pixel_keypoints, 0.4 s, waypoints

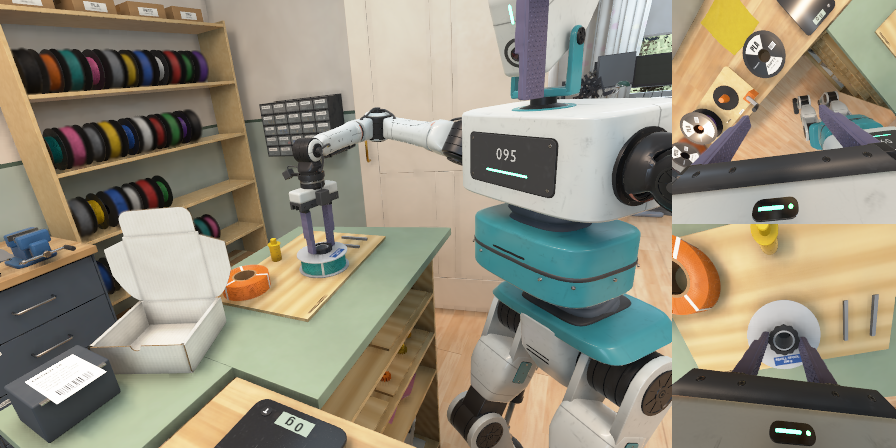R -40 57 1045, 12 94 33, 72 -31 62, 57. L 220 -119 323, 12 94 33, -34 -28 90, 128. Base. Camera 1330, -12 -94 -33

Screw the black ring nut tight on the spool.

R479467501472531528497528475 L774092501 B499500500
